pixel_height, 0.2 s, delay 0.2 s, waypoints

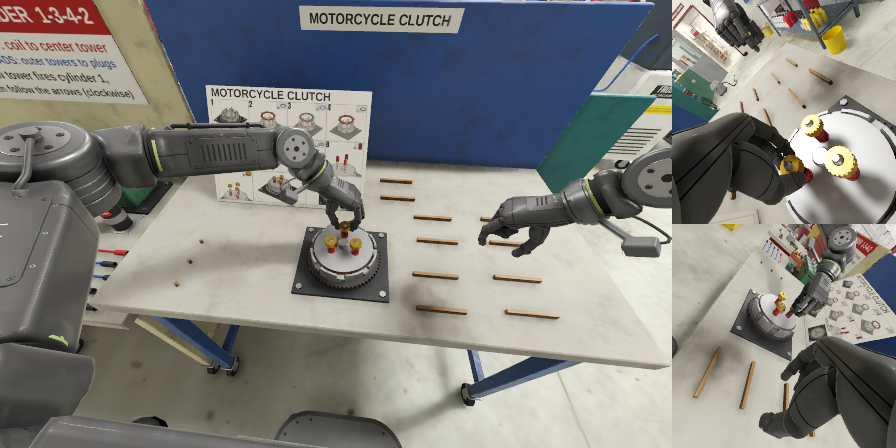R 287 357 264, 0 100 0, -90 0 44, 27, tips 13 12 105, 12 66 105, 5 37 62, -8 34 55, -18 33 50. L 18 411 364, 1 100 0, -100 1 10, 15, tips 18 -26 104, 20 -56 105, 5 -52 105, -8 -35 48, -18 -34 43. Base. Camera 508, 0 75 66, 100 0 0

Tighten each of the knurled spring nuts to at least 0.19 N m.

R499246152500501500501t500500500i500500500m500500499r501500500l500499500 L343224098500501500501t500501500i500499500m500499500r500500500l500500500 B500500500
